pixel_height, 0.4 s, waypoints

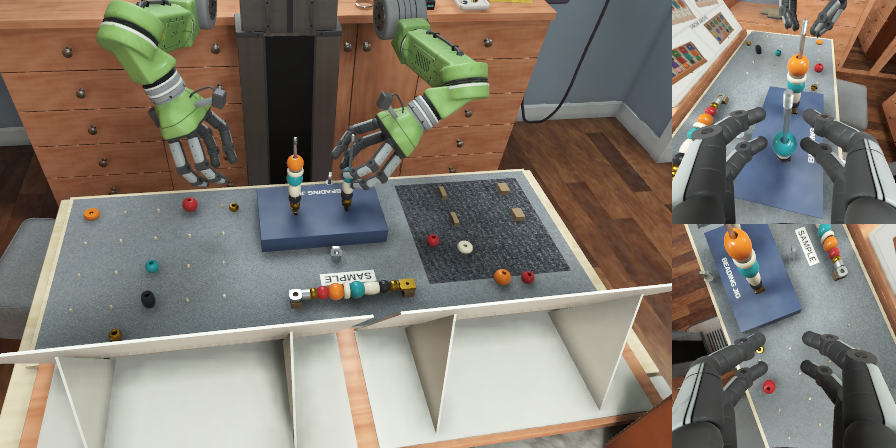R -171 596 711, 41 91 -8, -19 0 -98, 39, tips 18 -27 147, 18 28 147, -18 27 147, -18 -27 146. L 57 612 749, -77 57 -27, -33 0 94, 39, tips 18 27 147, 18 -28 147, -18 -27 147, -18 27 147. Base. Camera 757, 4 71 70, 100 -6 0

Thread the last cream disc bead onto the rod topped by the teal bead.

R216168161500500500499t500500500i500500500m500500500r500500501 L359163148500500500499t500500500i500500500m500500500r500500500 B500500500
